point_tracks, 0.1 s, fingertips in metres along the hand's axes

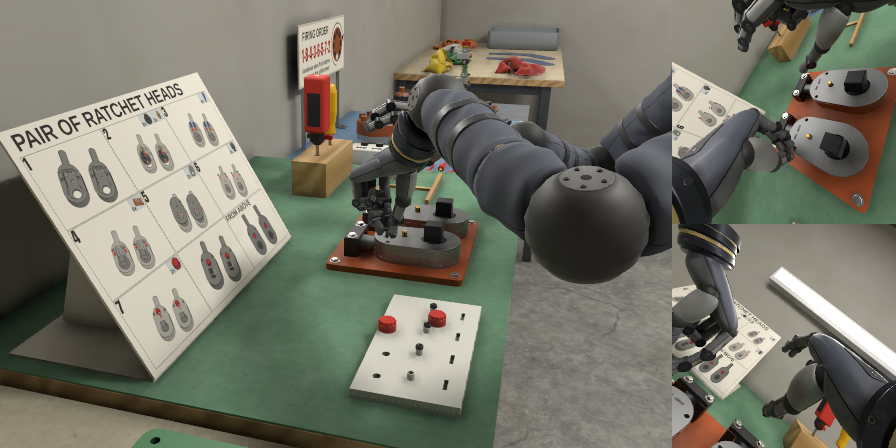R 82 -117 1051, -87 43 23, -49 -76 -42, 87, tips 15 -4 124, 23 97 125, 6 97 125, -10 40 66, -21 39 60. L 77 4 955, 0 93 36, 58 29 -76, 1, tips 15 -40 125, 24 -55 125, 6 -56 125, -10 -40 63, -22 -39 57. Base. Camera 422, 0 -93 -37
0: (455.6, 114.4, 1.023)
1: (401.6, 176.2, 1.073)
2: (371.1, 121.9, 1.029)
3 thumb: (0.015, -0.004, 0.124)
4 index: (0.023, 0.097, 0.125)
5 middle: (0.006, 0.097, 0.125)
6 ring: (-0.010, 0.040, 0.066)
7 little: (-0.021, 0.039, 0.060)
10: (390.3, 144.5, 0.913)
11: (392.5, 227.6, 0.948)
12: (383.4, 223.3, 0.963)
13 thumb: (0.015, -0.040, 0.125)
14 index: (0.024, -0.055, 0.125)
15 middle: (0.006, -0.056, 0.125)
16 ring: (-0.010, -0.040, 0.063)
17 little: (-0.022, -0.039, 0.057)
base: (0.000, 0.000, 0.000)

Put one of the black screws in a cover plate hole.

0: (455.6, 114.4, 1.023)
1: (401.6, 176.3, 1.073)
2: (371.1, 121.8, 1.028)
4 index: (0.023, 0.098, 0.125)
6 ring: (-0.010, 0.040, 0.065)
10: (389.9, 147.4, 0.922)
11: (391.7, 229.4, 0.958)
12: (382.8, 225.3, 0.973)
13 thumb: (0.016, -0.044, 0.124)
14 index: (0.024, -0.053, 0.125)
15 middle: (0.006, -0.055, 0.125)
17 little: (-0.021, -0.039, 0.058)
